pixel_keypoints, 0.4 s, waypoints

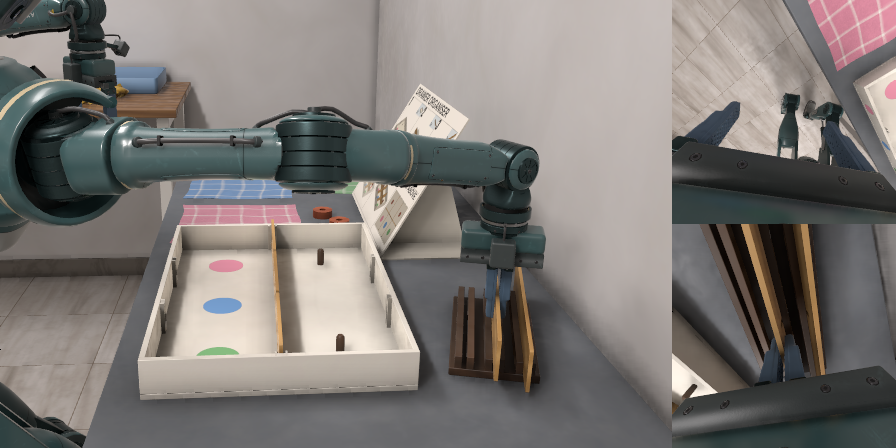R 227 119 1096, -2 95 32, 98 8 -16, 4. L -462 -194 1469, -2 95 32, 73 23 -65, 110. Base. Camera 1321, 2 -95 -32

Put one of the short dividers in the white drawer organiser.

R651436477637559479651561478 L253252500 B500500500
